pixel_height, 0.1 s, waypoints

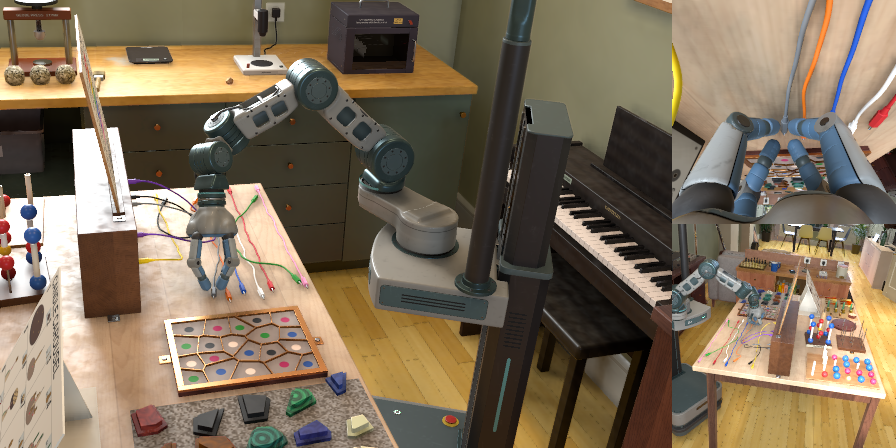R -199 896 1453, 8 87 -48, 81 -34 -48, 22, tips 0 -21 157, 21 0 158, 0 21 158, -21 0 157. Base. Camera 925, 3 45 89, 100 -7 0

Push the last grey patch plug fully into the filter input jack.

R213282025500500500501t500499500i500500500m500501500r500500500 B500500500
